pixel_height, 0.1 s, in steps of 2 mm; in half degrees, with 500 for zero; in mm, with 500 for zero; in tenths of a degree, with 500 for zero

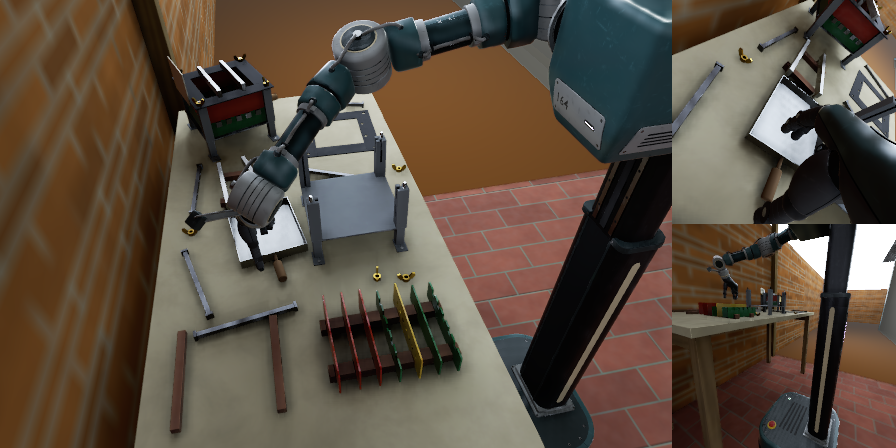R -196 684 672, 1 100 -3, -33 4 94, 89, tips 15 -5 124, 23 99 126, 6 99 125, -10 40 66, -21 39 60. Base. Camera 1594, -3 68 73, 100 4 0

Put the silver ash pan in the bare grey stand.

R263250443500500500501t500500500i500500500m500500500r500500500l500500500 B500500500
